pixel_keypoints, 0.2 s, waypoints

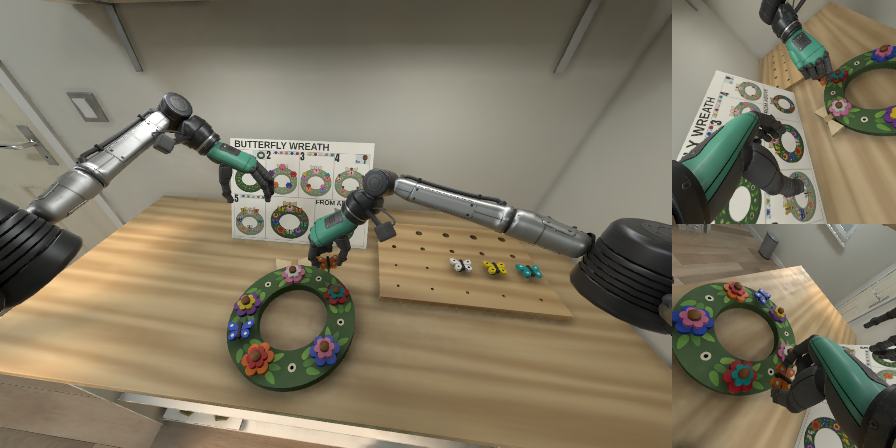R -17 89 520, 0 75 66, -99 8 -9, 18, tips 15 24 124, 15 70 125, 7 45 63, -10 42 56, -22 41 51. L -221 -68 568, 1 77 63, -100 6 -7, 78, tips 15 0 124, 21 -93 125, 4 -93 125, -12 -93 122, -27 -91 108. Base. Head 3 32. Camera 481, -1 -78 -63

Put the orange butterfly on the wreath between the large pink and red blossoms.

R479507510487562509477564511t501515496i502484496m500500500r500500500l501499501 L399390500391460499434457500t500500500i500500500m500500500r500500500l499497498
